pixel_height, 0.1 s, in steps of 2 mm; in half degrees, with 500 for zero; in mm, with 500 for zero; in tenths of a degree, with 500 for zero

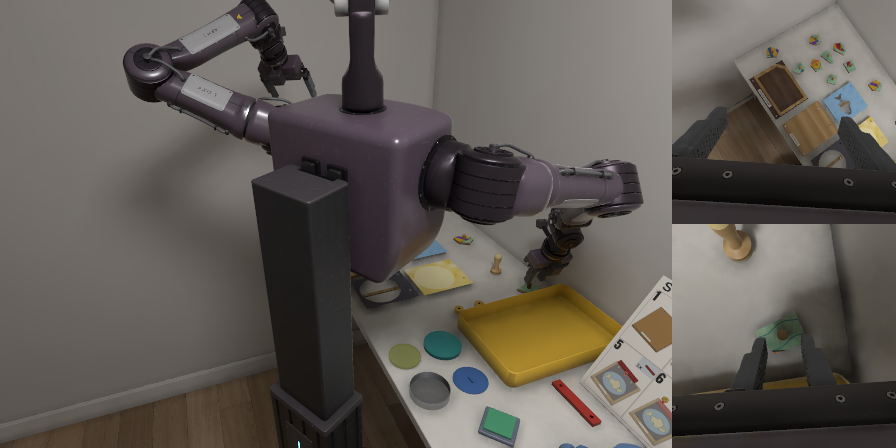R 547 793 1071, -9 93 36, 97 0 23, 33. L -132 290 1299, 25 83 50, 94 -8 -34, 110. Base. Camera 1668, -2 48 88, 100 4 0

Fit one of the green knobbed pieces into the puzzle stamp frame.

R531282426499500499500 L293093689 B500500500
